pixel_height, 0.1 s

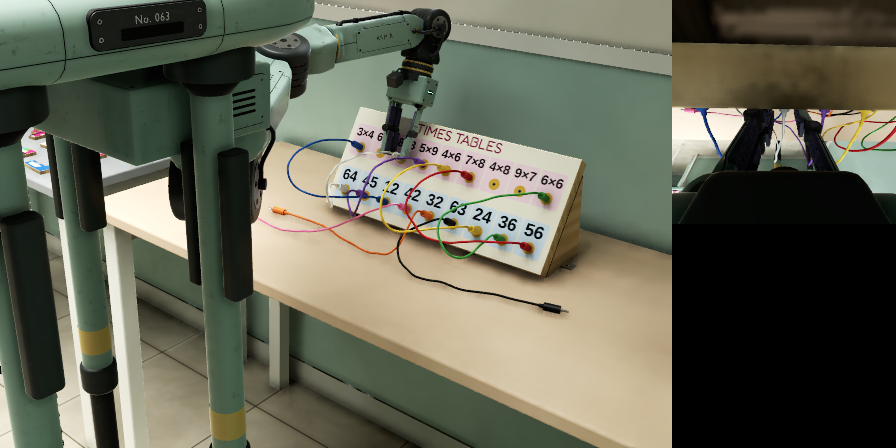R 138 476 1473, -21 94 -26, 78 0 -62, 26. Base. Camera 636, 1 40 92, 100 -3 0

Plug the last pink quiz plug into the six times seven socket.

R396145163 B500500500
